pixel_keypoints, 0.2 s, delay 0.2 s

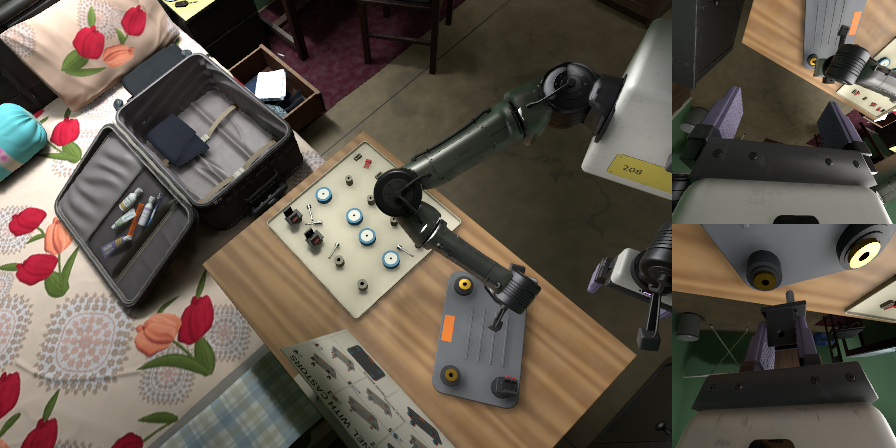R 430 141 1176, 28 -1 96, -94 -23 27, 27. L 487 116 795, 15 43 89, -86 -38 33, 94. Base. Camera 1299, -15 -43 -89

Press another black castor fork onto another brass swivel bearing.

R691607503689591506680589500 L822566501754580500826624501 B500500500
